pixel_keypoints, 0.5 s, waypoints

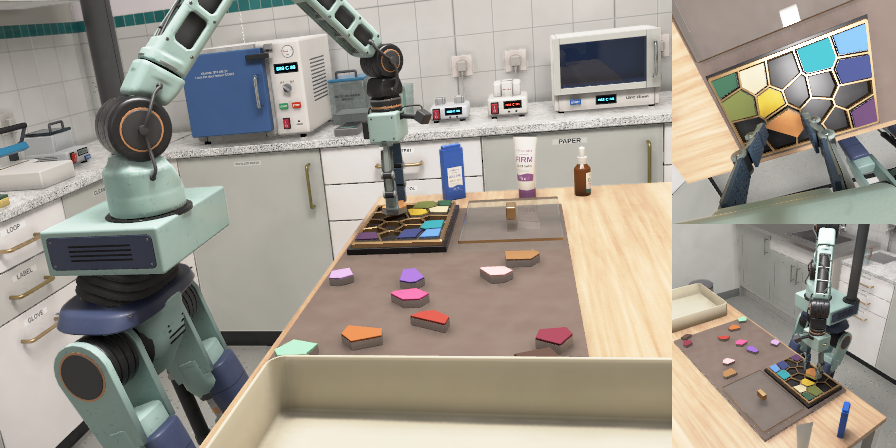R 125 -57 1493, 13 95 28, -31 30 -90, 59. Base. Camera 447, -12 -95 -27

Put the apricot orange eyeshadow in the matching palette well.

R552383502563459500555474504 B500500500
